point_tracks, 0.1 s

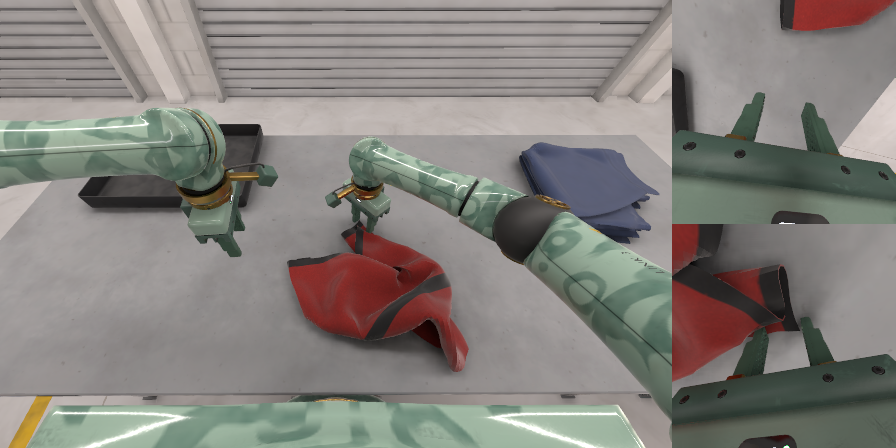R 70 -3 678, 2 60 80, -65 -59 47, 40. L -183 26 481, -1 58 81, 9 81 -58, 45. Base. Head 0 54. Camera 1362, 0 -58 -81
0: (365.5, 189.2, 0.582)
1: (370.4, 229.1, 0.664)
2: (354.1, 215.3, 0.692)
10: (210.2, 192.9, 0.383)
11: (232.7, 252.8, 0.462)
12: (237.4, 222.7, 0.499)
base: (0.000, 0.000, 0.000)
head: (-0.001, 0.948)

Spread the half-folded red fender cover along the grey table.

0: (365.7, 190.5, 0.585)
1: (370.2, 229.7, 0.667)
2: (354.8, 216.6, 0.694)
10: (210.4, 192.7, 0.383)
11: (232.9, 252.6, 0.462)
12: (237.5, 222.6, 0.500)
head: (0.001, 0.948)
